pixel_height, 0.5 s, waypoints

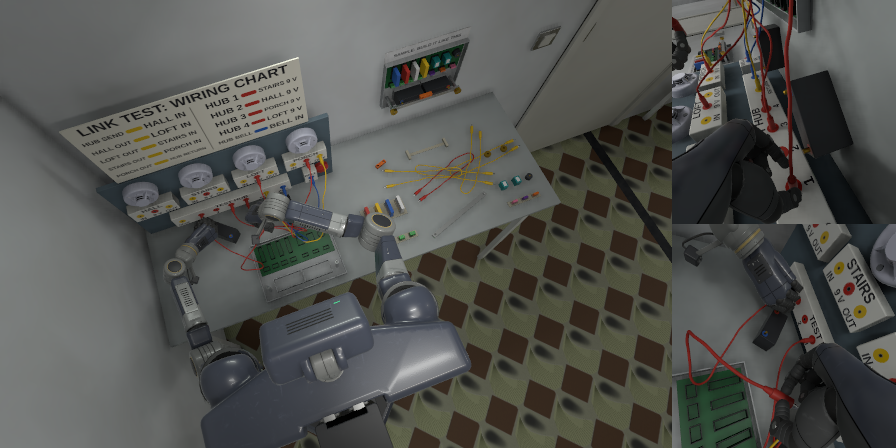R -276 1311 487, 16 98 -7, -89 17 42, 0, tips 18 35 106, 19 56 108, 7 45 63, -10 43 56, -22 42 51. L -510 1384 537, -35 46 81, -92 -1 -39, 14, tips 15 -26 125, 16 -67 125, 7 -44 69, -10 -41 64, -21 -39 58. Base. Camera 1474, -3 93 36, 100 3 0

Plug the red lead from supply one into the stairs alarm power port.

R263225171499492501501t501512494i503487490m500500501r500500500l500500500 L203224091500500500503t500501500i500498500m499499503r500500501l500500501 B500500500
